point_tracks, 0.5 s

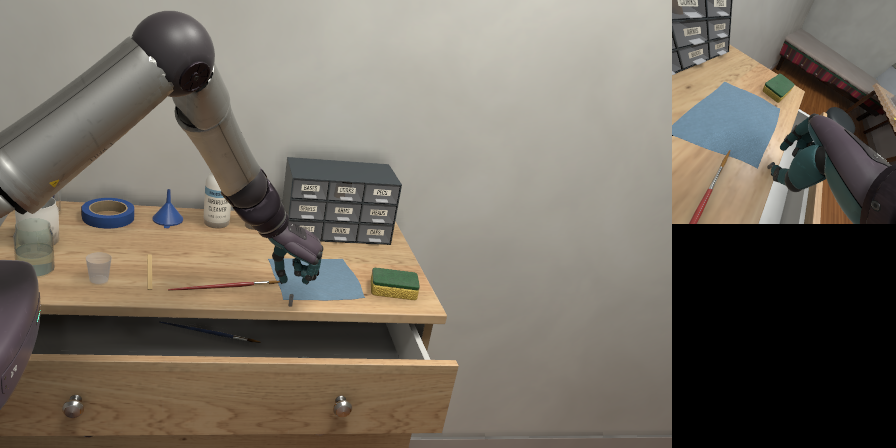R -76 100 1292, -16 81 56, 98 5 21, 14, tips 15 26 124, 15 68 125, 7 44 74, -10 41 66, -21 39 59. Camera 1513, 13 -90 -41
0: (302.7, 224.3, 1.225)
1: (285.1, 276.1, 1.288)
2: (303.2, 276.7, 1.295)
3: (0.015, 0.026, 0.124)
4: (0.015, 0.068, 0.125)
5: (0.007, 0.044, 0.074)
6: (-0.010, 0.041, 0.066)
7: (-0.021, 0.039, 0.059)

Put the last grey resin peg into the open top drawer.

0: (300.2, 244.2, 1.242)
1: (283.1, 294.4, 1.305)
2: (300.8, 294.8, 1.312)
7: (-0.021, 0.040, 0.059)
